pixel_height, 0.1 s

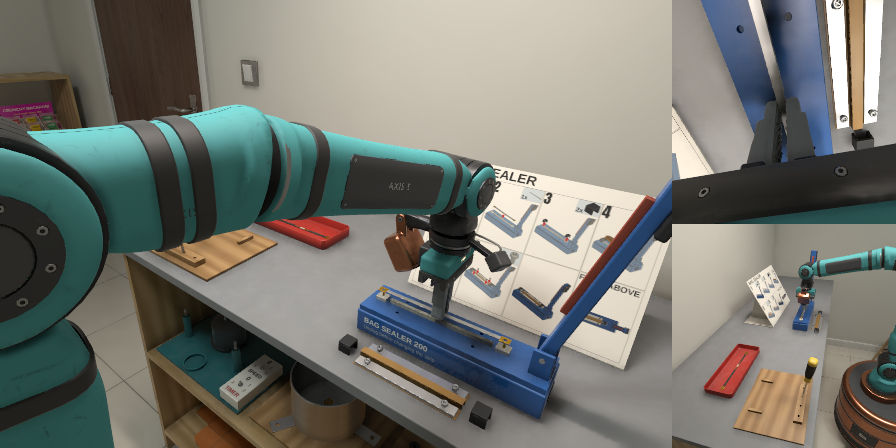R 188 428 582, 0 100 0, -61 0 -79, 7. Base. Camera 518, 1 42 91, 100 -2 0

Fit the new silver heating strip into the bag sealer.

R438311084500500500493
